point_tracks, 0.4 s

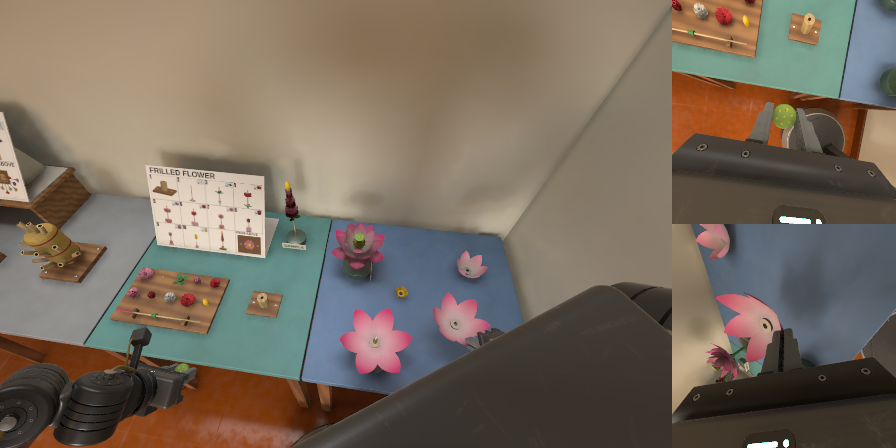R 342 301 749, -14 7 99, 21 98 -4, 3. L -323 310 624, 9 25 96, 98 15 -13, 29. Base. Head -24 50. Camera 1636, 0 -64 -77
0: (504.7, 361.0, 0.630)
1: (469.9, 338.0, 0.749)
2: (472.1, 347.3, 0.748)
10: (139.6, 387.3, 0.509)
11: (191.7, 373.4, 0.621)
12: (170.3, 368.5, 0.627)
base: (0.000, 0.000, 0.000)
head: (-0.420, 0.873)

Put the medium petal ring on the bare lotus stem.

0: (495.2, 352.9, 0.599)
1: (452.0, 335.0, 0.712)
2: (455.6, 342.5, 0.712)
10: (139.6, 387.3, 0.508)
11: (185.4, 371.9, 0.623)
12: (176.6, 369.9, 0.626)
head: (-0.419, 0.875)
